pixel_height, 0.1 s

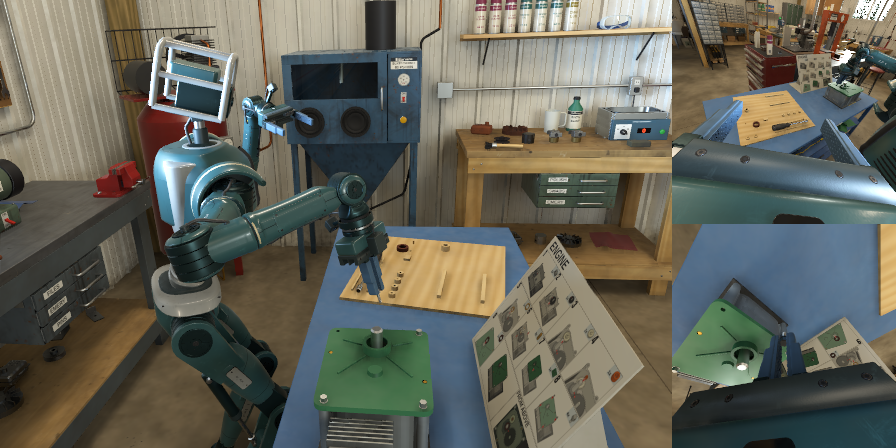R 61 490 885, 25 96 -11, 60 -6 80, 9. L -137 291 1576, 72 24 -65, -69 12 -72, 110. Base. Camera 682, -1 37 93, 100 4 0

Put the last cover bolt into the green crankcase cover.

R360292188503489514491 L295125391 B500500500
